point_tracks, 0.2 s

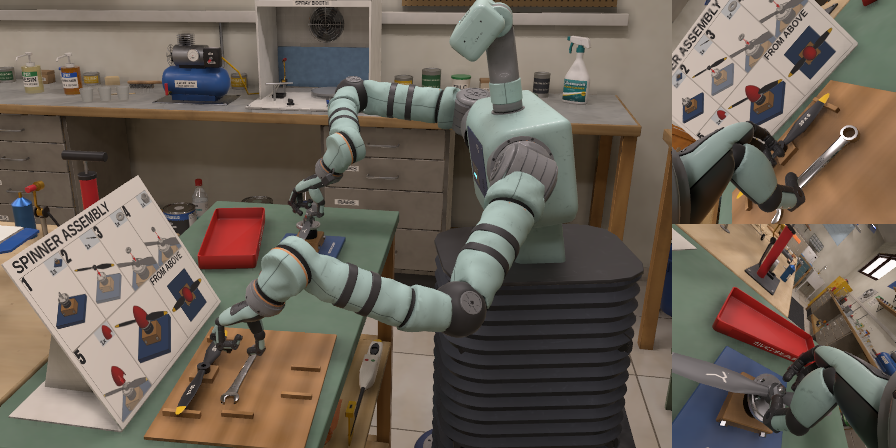R -66 -15 1678, 1 93 36, -86 -18 48, 12, tips 15 22 91, 15 57 92, 6 36 62. L -160 217 1196, 0 93 37, 98 7 -18, 14, tips 14 -20 91, 14 -58 91, 5 -37 62. Base. Camera 683, -1 -93 -36
0: (305.0, 166.7, 1.635)
1: (312.3, 217.5, 1.670)
2: (300.6, 215.2, 1.686)
3: (0.015, 0.022, 0.091)
4: (0.015, 0.057, 0.092)
5: (0.006, 0.036, 0.062)
10: (234.3, 288.9, 1.152)
11: (248.3, 355.1, 1.192)
12: (228.4, 353.1, 1.199)
13: (0.014, -0.020, 0.091)
14: (0.014, -0.058, 0.091)
15: (0.005, -0.037, 0.062)
base: (0.000, 0.000, 0.000)

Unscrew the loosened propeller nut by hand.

0: (305.2, 166.7, 1.634)
1: (312.4, 217.5, 1.670)
2: (300.7, 215.1, 1.686)
4: (0.015, 0.057, 0.091)
10: (234.5, 289.1, 1.151)
11: (248.7, 355.3, 1.192)
12: (228.4, 353.2, 1.198)
14: (0.015, -0.058, 0.092)
